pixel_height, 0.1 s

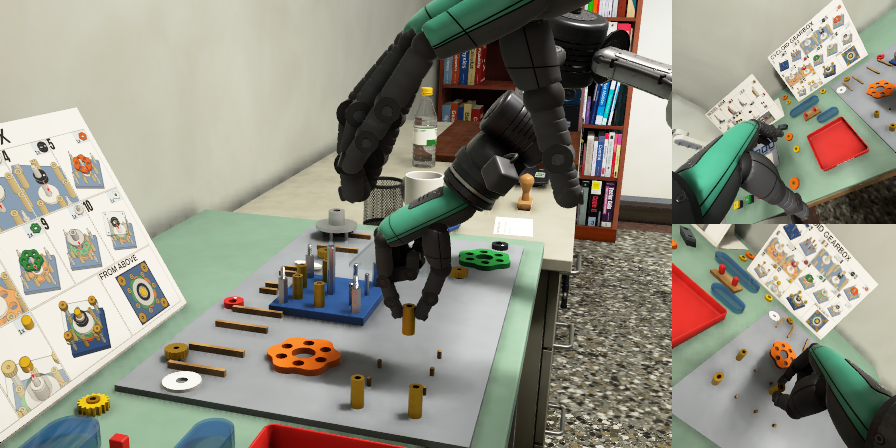R 81 320 772, 0 100 0, -98 0 19, 3, tips 16 33 124, 16 58 126, 6 45 65, -10 41 59, -21 41 53. L 74 101 434, 0 100 0, 98 0 -22, 96, tips 15 12 123, 21 -106 124, 4 -106 125, -13 -107 122, -28 -104 102. Base. Camera 408, 0 28 96, 100 -1 0

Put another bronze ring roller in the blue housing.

R388276104500510500498t501507498i501493498m500500500r500500500l500500500 L461180307 B500500500
